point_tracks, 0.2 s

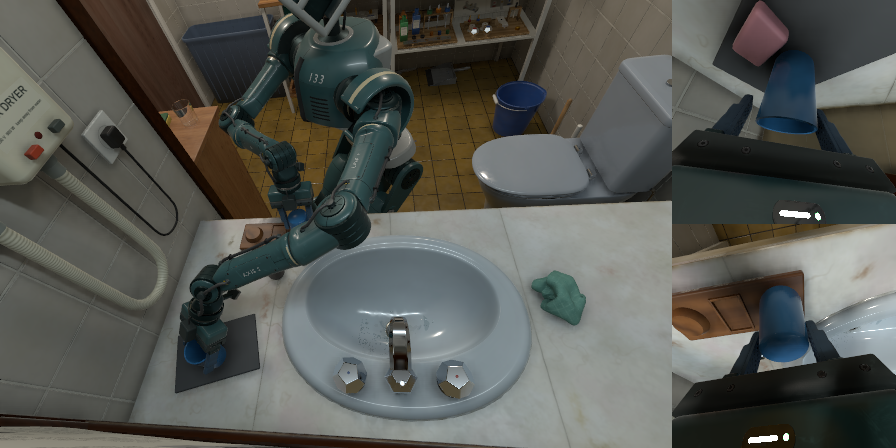R -104 -3 891, 14 76 63, 99 -9 -10, 59. L -317 297 725, -31 85 43, 72 50 -48, 83. Base. Camera 787, -15 -56 -81
0: (288.2, 186.3, 0.816)
1: (284.5, 223.2, 0.895)
2: (311.8, 220.5, 0.887)
10: (203.8, 314.5, 0.674)
11: (209.0, 368.5, 0.701)
12: (186.1, 337.2, 0.750)
base: (0.000, 0.000, 0.000)

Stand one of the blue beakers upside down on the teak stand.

0: (288.4, 186.5, 0.817)
1: (285.0, 223.3, 0.897)
2: (311.7, 220.7, 0.889)
10: (203.6, 314.5, 0.673)
11: (208.8, 368.6, 0.700)
12: (185.9, 337.3, 0.749)
